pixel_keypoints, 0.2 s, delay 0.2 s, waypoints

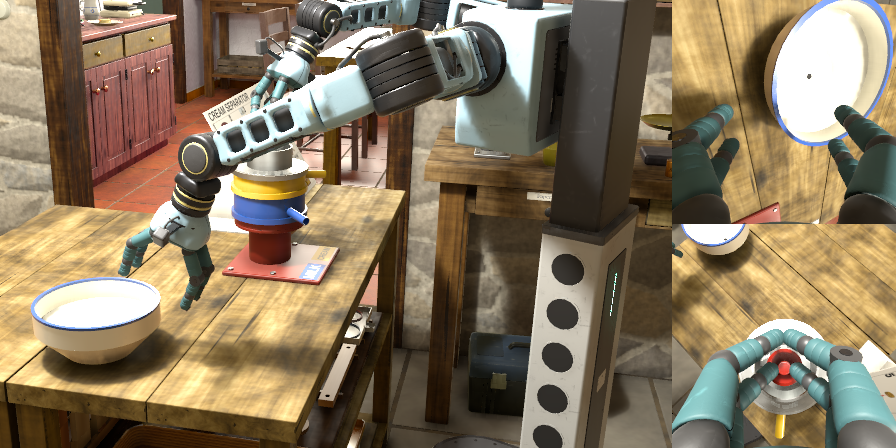R -136 -198 1594, -47 88 -1, -55 -28 79, 0, tips 18 -7 131, 19 6 130, -19 13 131, -19 -13 131. L -266 86 1278, -39 83 40, -88 -46 10, 91, tips 19 53 131, 19 -54 131, -19 -53 131, -19 53 131. Base. Camera 631, 2 -94 -33

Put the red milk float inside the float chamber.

R458261500431345499424341502t500502499i500497498m500495498r500505498 L342501481283571482348627481t500500500i500499500m500500500r500501500 B500500500
